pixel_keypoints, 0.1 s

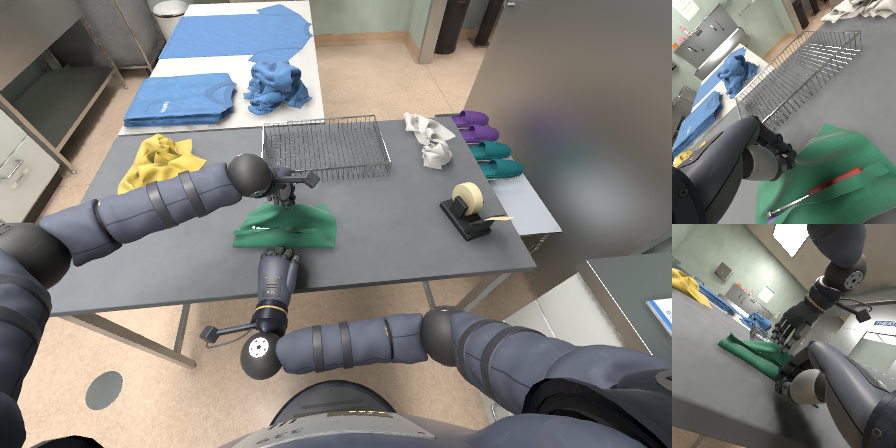R -131 83 647, 2 -16 99, 1 -99 -16, 0, tips 15 44 124, 21 54 125, 4 50 125, -13 51 122, -28 53 109. L -120 -53 700, 3 58 81, -5 81 -58, 0, tips 17 -41 125, 26 -51 126, 4 -50 125, -13 -47 122, -28 -49 109. Base. Head -6 54. Camera 1437, 0 -58 -81

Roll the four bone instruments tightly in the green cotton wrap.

R428581503442560503442547503t500504498i500498499m500498499r500500500l500500500 L441412495450471496452462496t501476490i494514494m500505497r500499500l500500500 B500500500 E499500
